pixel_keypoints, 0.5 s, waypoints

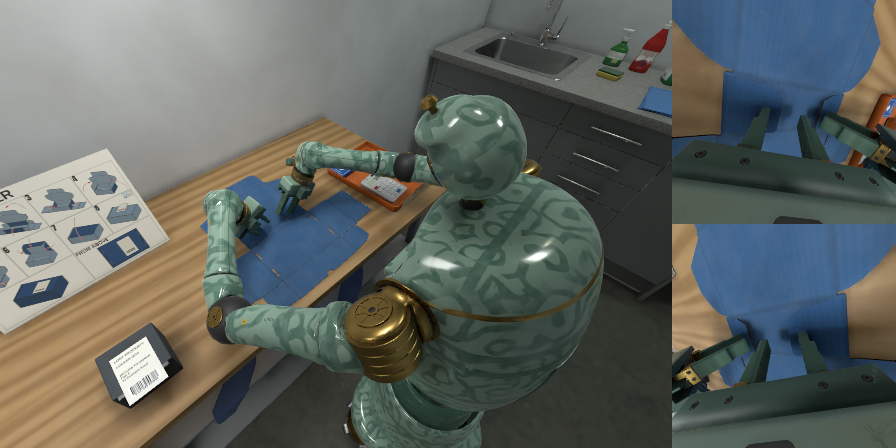R -166 -44 1001, -46 76 46, 60 -12 79, 40. L -234 6 956, 23 25 94, 62 -78 6, 40. Base. Camera 1551, 1 -67 -74

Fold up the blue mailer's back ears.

R460415454439464460455461467 L403464458429473465414500459 B500500500
